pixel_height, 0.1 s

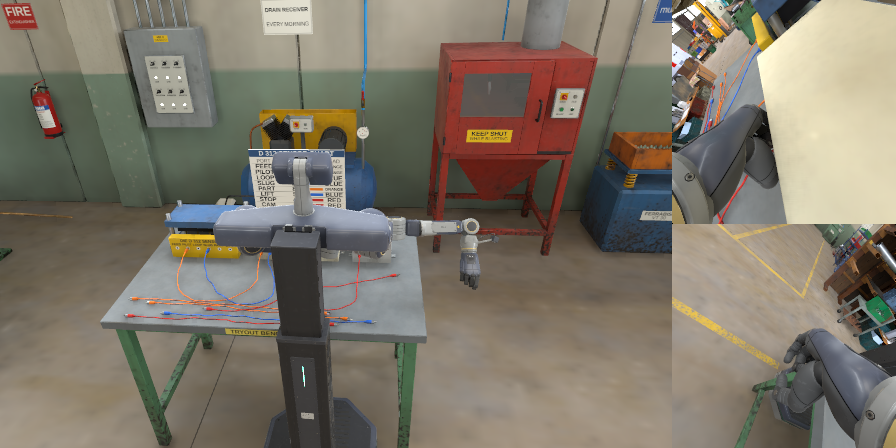R 512 1155 1437, 2 100 0, -10 0 -100, 9, tips 17 30 106, 18 64 107, 6 43 74, -10 40 66, -22 39 59. L -265 1187 1730, -1 100 3, 100 1 -2, 0, tips 15 -35 105, 18 -57 109, 6 -45 63, -10 -42 56, -22 -42 51. Base. Camera 1232, -2 51 86, 100 3 0

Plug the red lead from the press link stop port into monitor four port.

R471285077500500500501t499501500i500499500m500500500r500500500l500500500 L286255045500500500499t504486493i503516490m500500500r500501501l500500500 B500500500
